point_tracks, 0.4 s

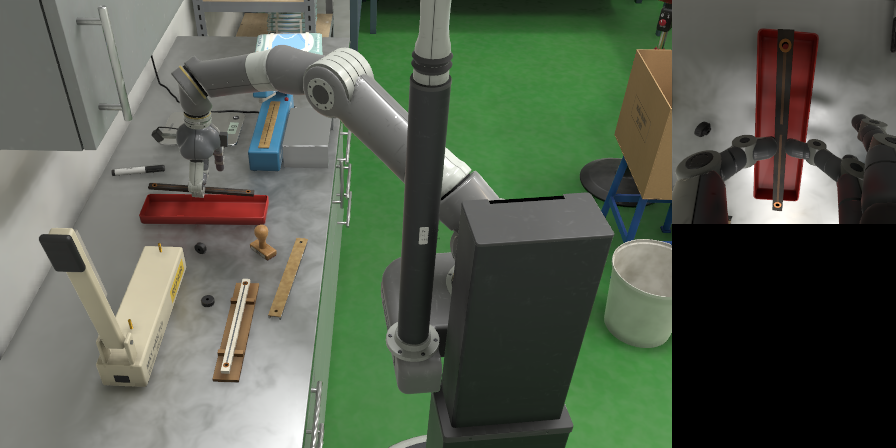R -318 -89 1701, -7 77 63, 2 -63 77, 8, tips 0 -20 159, 30 95 176, 0 11 161, -30 95 176. Base. Camera 1980, -2 -77 -63
0: (198.0, 142.5, 1.625)
1: (199.5, 188.8, 1.690)
2: (201.4, 181.8, 1.712)
3: (0.000, -0.020, 0.159)
4: (0.030, 0.095, 0.176)
5: (0.000, 0.011, 0.161)
6: (-0.030, 0.095, 0.176)
base: (0.000, 0.000, 0.000)

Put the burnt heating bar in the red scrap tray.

0: (198.0, 147.8, 1.632)
1: (199.6, 192.6, 1.701)
2: (201.2, 187.5, 1.716)
3: (0.000, -0.008, 0.152)
5: (0.000, -0.007, 0.150)
